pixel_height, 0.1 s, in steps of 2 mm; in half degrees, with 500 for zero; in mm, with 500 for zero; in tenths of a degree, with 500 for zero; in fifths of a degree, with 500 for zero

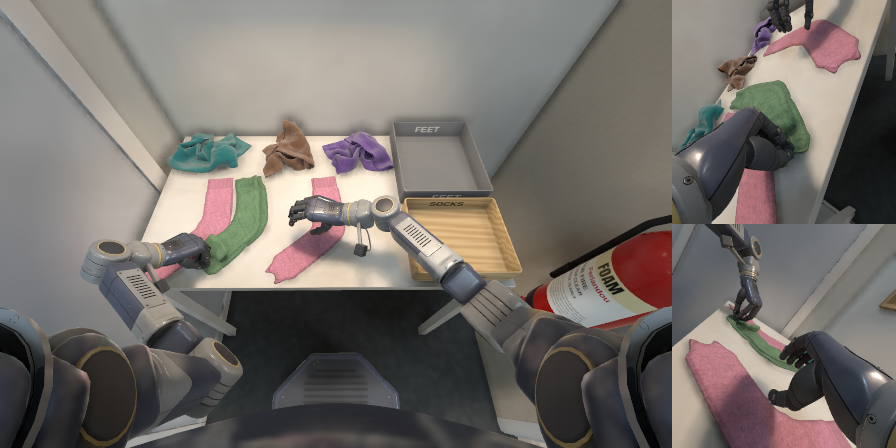R -90 643 392, -56 82 11, -80 -57 17, 50, tips 15 14 125, 21 79 126, 4 79 125, -13 80 122, -27 82 110. L -361 692 304, 2 100 3, -62 4 -79, 0, tips 15 -40 125, 21 -48 125, 4 -50 126, -13 -47 121, -28 -49 109. Base. Head 0 58. Camera 1508, 0 85 53, 100 0 0

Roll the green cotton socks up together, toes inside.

R303225432500500500499t500500500m500500500l500500500 L204262407500500500500t501486495i499506498m501505498r500500500l500500500 B500500500
